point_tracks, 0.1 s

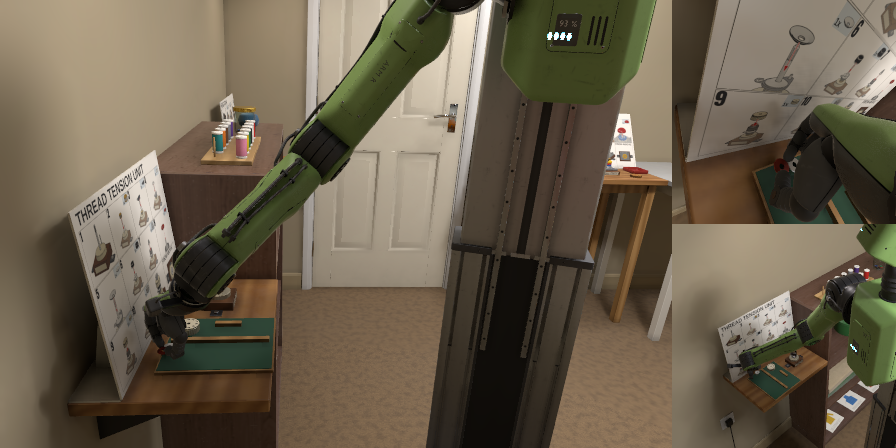R -284 214 816, -7 93 36, -72 -30 63, 5, tips 17 32 107, 18 61 108, 7 45 65, -10 42 57. Base. Camera 516, 4 -94 -34
0: (161.7, 287.4, 0.773)
1: (169.3, 354.2, 0.808)
2: (161.6, 347.2, 0.824)
3: (0.017, 0.032, 0.107)
4: (0.018, 0.061, 0.108)
5: (0.007, 0.045, 0.065)
6: (-0.010, 0.042, 0.057)
base: (0.000, 0.000, 0.000)

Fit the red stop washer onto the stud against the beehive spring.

0: (161.9, 285.6, 0.771)
1: (169.0, 352.1, 0.807)
2: (162.2, 346.0, 0.821)
3: (0.017, 0.034, 0.106)
4: (0.018, 0.058, 0.107)
5: (0.007, 0.044, 0.066)
6: (-0.010, 0.042, 0.058)
